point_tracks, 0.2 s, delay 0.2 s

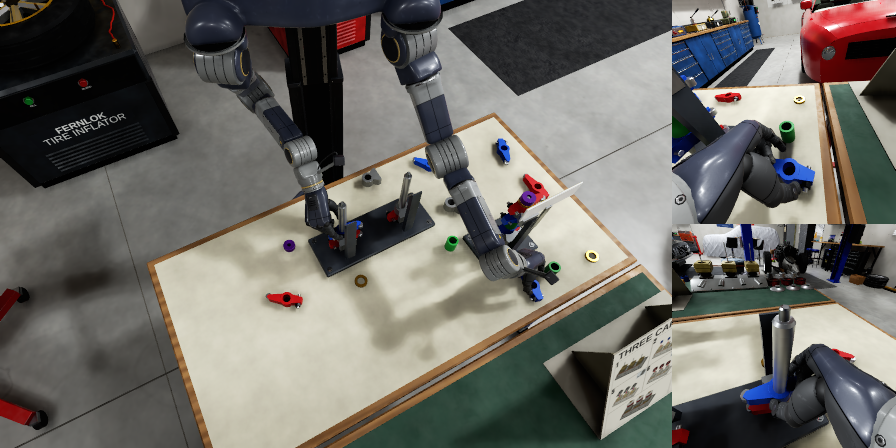R 14 14 1136, 54 50 68, -18 86 -49, 18, tips 16 24 124, 15 68 125, 7 45 63, -10 43 55, -22 42 51. L 530 154 1112, 39 68 62, -60 70 -39, 32, tips 15 -14 124, 15 -79 126, 6 -44 74, -10 -41 66, -21 -39 60. Base. Camera 1094, -2 -49 -87
0: (314.7, 205.0, 1.054)
1: (341.3, 222.3, 1.145)
2: (338.9, 234.3, 1.126)
3: (0.016, 0.024, 0.124)
4: (0.015, 0.068, 0.125)
5: (0.007, 0.045, 0.063)
6: (-0.010, 0.043, 0.055)
7: (-0.022, 0.042, 0.051)
10: (529.5, 252.0, 1.037)
11: (529.8, 288.1, 1.102)
12: (537.9, 273.4, 1.122)
13: (0.015, -0.014, 0.124)
14: (0.015, -0.079, 0.126)
15: (0.006, -0.044, 0.074)
16: (-0.010, -0.041, 0.066)
17: (-0.021, -0.039, 0.060)
base: (0.000, 0.000, 0.000)

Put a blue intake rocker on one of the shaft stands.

0: (314.5, 203.3, 1.047)
1: (341.4, 220.5, 1.137)
2: (338.9, 233.0, 1.118)
3: (0.015, 0.022, 0.124)
4: (0.015, 0.070, 0.125)
6: (-0.010, 0.044, 0.055)
7: (-0.021, 0.041, 0.052)
10: (526.2, 255.8, 1.056)
11: (528.0, 289.8, 1.121)
12: (534.6, 277.9, 1.138)
13: (0.015, -0.021, 0.124)
14: (0.015, -0.072, 0.125)
16: (-0.010, -0.041, 0.065)
17: (-0.022, -0.039, 0.059)
